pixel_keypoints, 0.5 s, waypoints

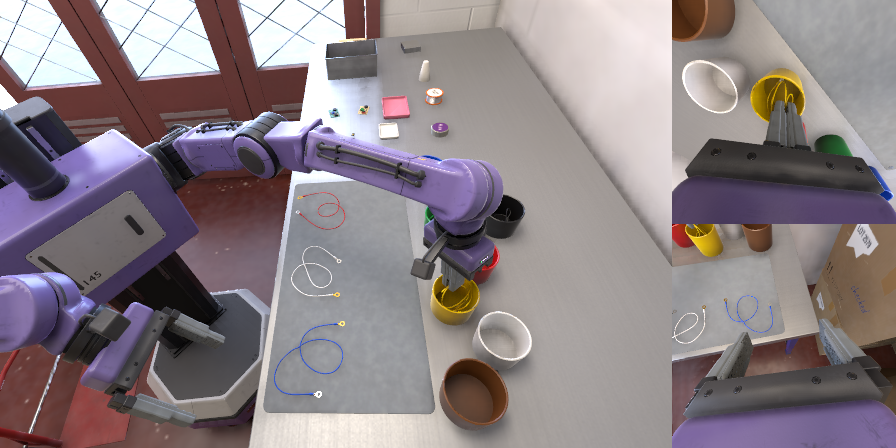R -185 205 459, 76 53 38, -11 67 -73, 94. L 203 96 587, 19 67 72, -55 -53 64, 3. Camera 611, -10 -64 -77

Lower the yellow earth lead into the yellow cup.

R274672500379667500345794500 L620551561608612542625609562
